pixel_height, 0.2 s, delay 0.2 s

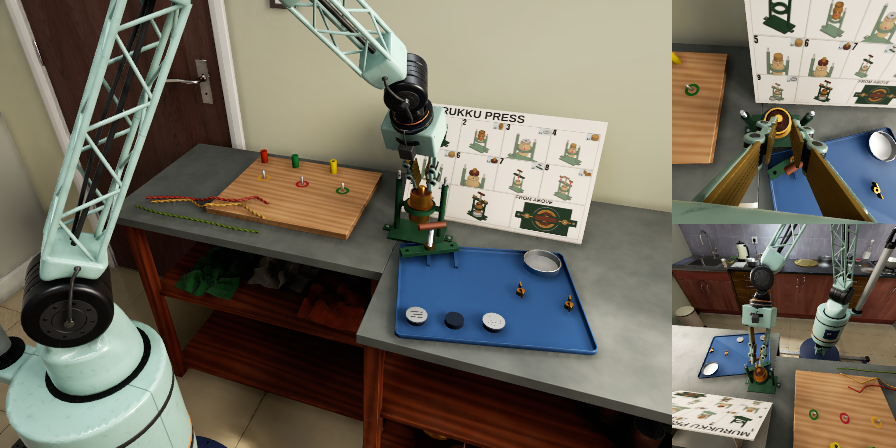R 203 613 1068, 23 88 43, 89 -1 -46, 25. Base. Camera 806, -2 57 82, 100 3 0

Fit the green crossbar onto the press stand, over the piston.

R431197171503448502553 B500500500
